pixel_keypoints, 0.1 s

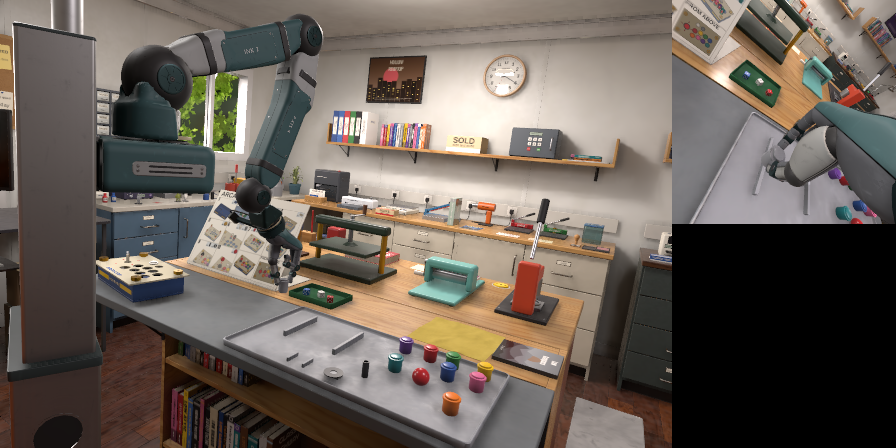R -126 133 1077, -9 98 16, 70 -5 71, 11, tips 15 29 124, 15 65 125, 7 45 63. Base. Camera 452, 9 -98 -16

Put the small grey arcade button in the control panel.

R434501530429571533434570527t501508498i501491498m500500500 B500500500
